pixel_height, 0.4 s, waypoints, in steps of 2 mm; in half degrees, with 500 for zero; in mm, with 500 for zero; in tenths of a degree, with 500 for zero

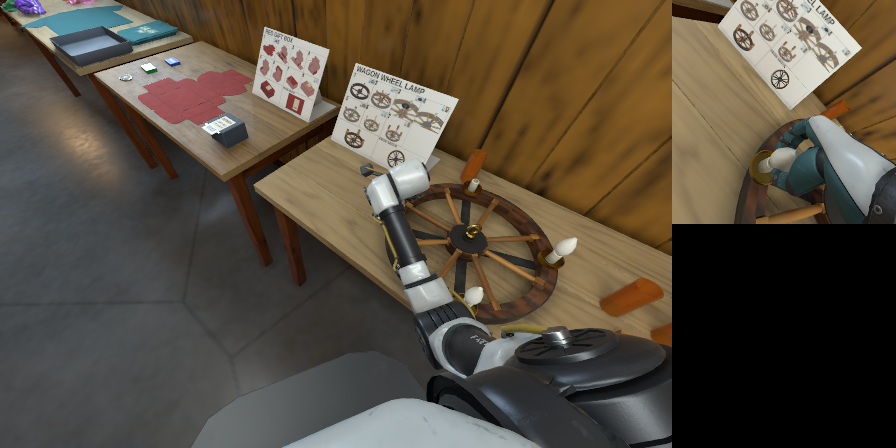R 183 591 540, -1 100 0, 40 0 92, 26, tips 15 26 124, 24 67 125, 6 67 125, -10 41 57, -21 40 52. Base. Camera 1503, 0 78 62, 100 0 0

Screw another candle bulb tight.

R398204456499601500485t500513497i499493498m500493498r500501499l500501499 B500500500
